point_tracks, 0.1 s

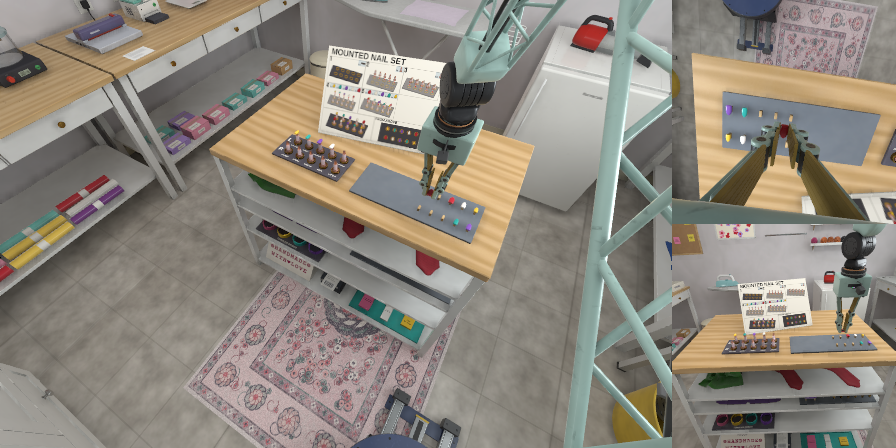R 277 -102 913, 5 52 85, -86 -41 30, 15. Camera 778, 0 -60 -80
0: (440.3, 158.9, 0.811)
1: (436.6, 190.0, 0.908)
2: (424.9, 185.4, 0.919)

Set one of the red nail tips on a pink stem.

0: (423.7, 147.5, 0.826)
1: (419.3, 178.4, 0.925)
2: (412.9, 176.0, 0.931)
